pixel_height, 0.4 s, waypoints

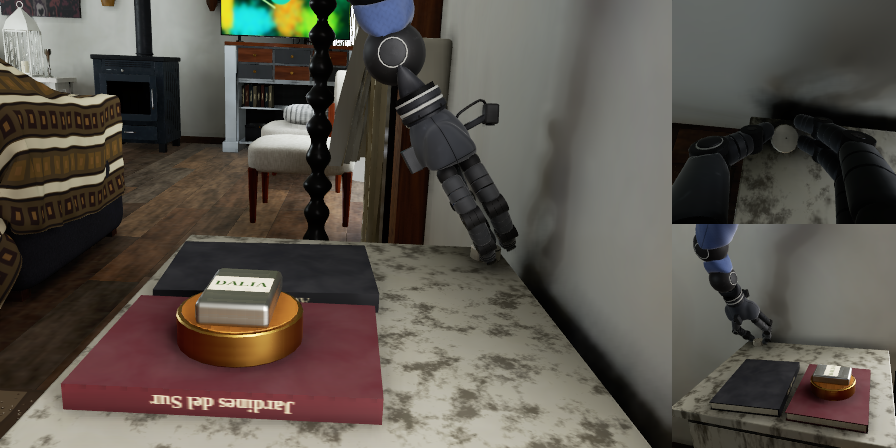R 206 212 737, 51 85 -10, 0 -12 -99, 27, tips 0 -25 176, 15 22 176, -15 28 178. Camera 238, 1 26 96, 100 -4 0

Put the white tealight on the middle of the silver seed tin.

R487224046500500500485t500505499i500500500m500492499
